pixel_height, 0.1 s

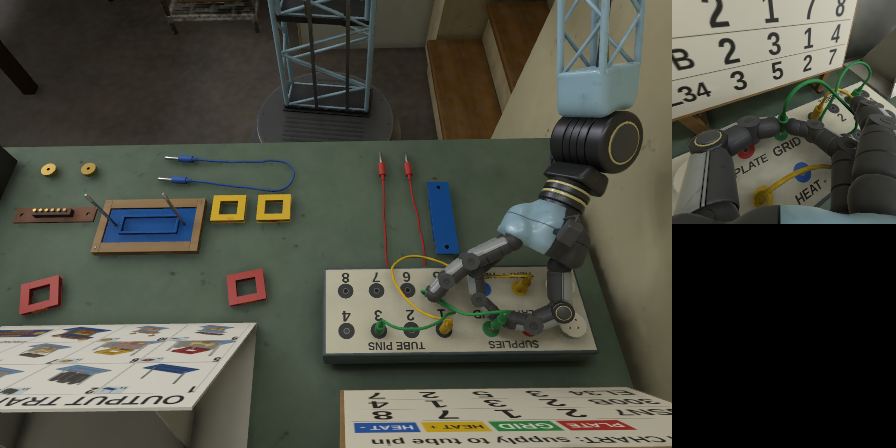R 219 580 165, -46 48 -75, -87 -5 50, 6, tips 0 -18 159, 30 94 176, 0 11 162, -30 94 177. Camera 678, -1 88 48, 100 2 0

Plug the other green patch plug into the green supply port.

R495319092500500501494t500514492i500499501m500478486r500499499
